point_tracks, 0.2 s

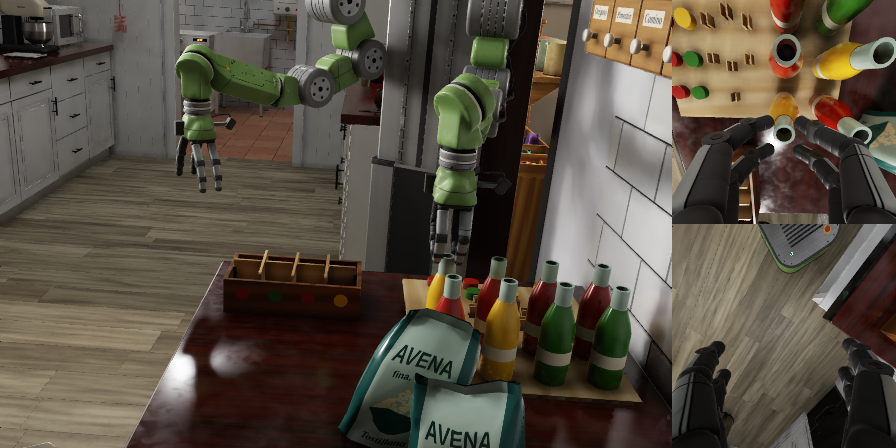R -317 -107 1569, -6 94 33, 53 31 -79, 126, tips 18 -74 147, 18 74 147, -18 74 147, -18 -74 147. L 188 48 1158, -6 94 33, -4 33 -94, 22, tips 19 19 146, 18 -19 146, -18 -19 147, -18 19 146. Base. Camera 604, 6 -94 -33
0: (196.6, 125.1, 1.529)
1: (185.7, 168.8, 1.627)
2: (209.3, 185.2, 1.511)
3: (0.018, -0.074, 0.147)
4: (0.018, 0.074, 0.147)
5: (-0.018, 0.074, 0.147)
6: (-0.018, -0.074, 0.147)
10: (453.8, 183.1, 1.118)
11: (447.1, 255.6, 1.138)
12: (444.4, 246.5, 1.178)
13: (0.019, 0.019, 0.146)
14: (0.018, -0.019, 0.146)
15: (-0.018, -0.019, 0.147)
16: (-0.018, 0.019, 0.146)
base: (0.000, 0.000, 0.000)

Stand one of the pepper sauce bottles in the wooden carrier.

0: (196.5, 125.1, 1.529)
1: (185.7, 168.8, 1.627)
2: (209.3, 185.2, 1.511)
10: (452.4, 191.7, 1.123)
11: (446.0, 263.1, 1.146)
12: (443.7, 255.2, 1.179)
13: (0.019, 0.015, 0.146)
14: (0.018, -0.015, 0.146)
15: (-0.018, -0.014, 0.147)
16: (-0.018, 0.015, 0.146)
